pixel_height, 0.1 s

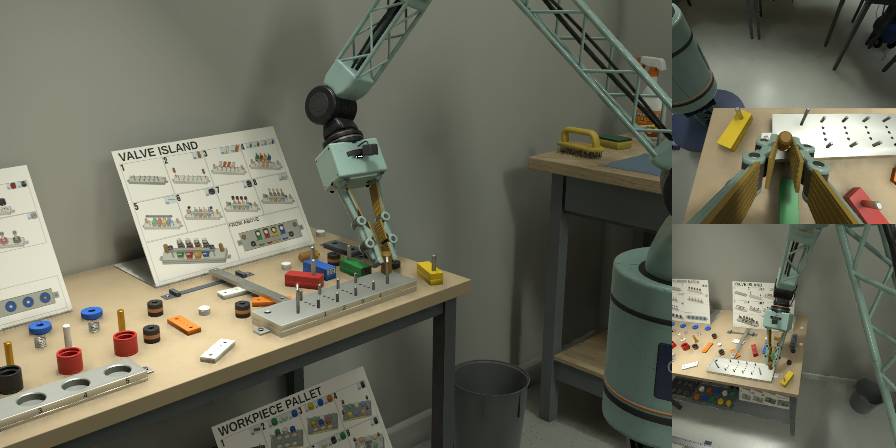R 83 559 1668, 29 82 -49, -86 0 -51, 20. Base. Camera 621, -1 28 96, 100 2 0

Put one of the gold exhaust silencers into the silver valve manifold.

R381253062500500500512 B500500500
